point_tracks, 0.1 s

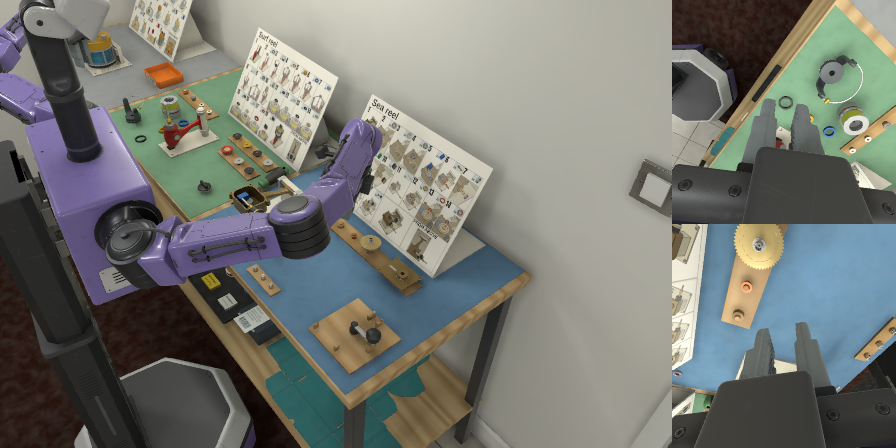R 25 -34 1387, -13 70 70, -33 64 -70, 23. L -744 -480 1707, 0 74 67, 44 -60 66, 17. Base. Camera 1043, 0 -74 -67
0: (353.4, 170.5, 1.303)
1: (348.3, 203.4, 1.402)
2: (342.7, 214.4, 1.372)
10: (69.5, 20.0, 1.627)
11: (86.7, 57.2, 1.720)
12: (77.4, 62.5, 1.695)
base: (0.000, 0.000, 0.000)

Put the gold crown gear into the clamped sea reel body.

0: (371.2, 184.5, 1.327)
1: (369.3, 217.5, 1.424)
2: (367.2, 229.2, 1.392)
10: (69.6, 19.9, 1.627)
11: (86.8, 57.2, 1.720)
12: (77.4, 62.4, 1.695)
